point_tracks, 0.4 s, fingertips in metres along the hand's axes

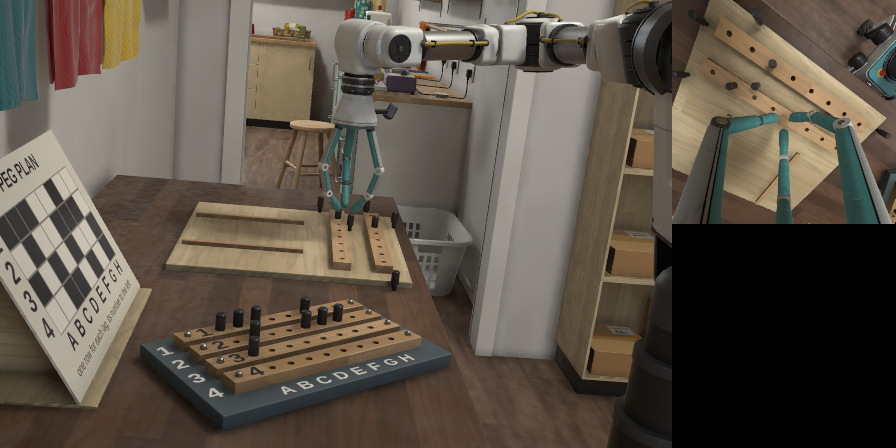R 18 -36 1500, -9 96 27, 9 27 -96, 21, tips 0 -17 199, 14 8 200, -15 8 199. Base. Camera 453, 9 -96 -27
0: (351.4, 138.3, 1.468)
1: (343.9, 200.4, 1.520)
2: (346.0, 205.9, 1.481)
3 thumb: (0.000, -0.017, 0.199)
4 index: (0.014, 0.008, 0.200)
5 middle: (-0.015, 0.008, 0.199)
base: (0.000, 0.000, 0.000)

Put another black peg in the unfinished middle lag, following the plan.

0: (357.1, 148.4, 1.545)
1: (349.7, 207.0, 1.597)
2: (351.9, 212.5, 1.558)
3 thumb: (0.000, -0.016, 0.199)
4 index: (0.014, 0.008, 0.199)
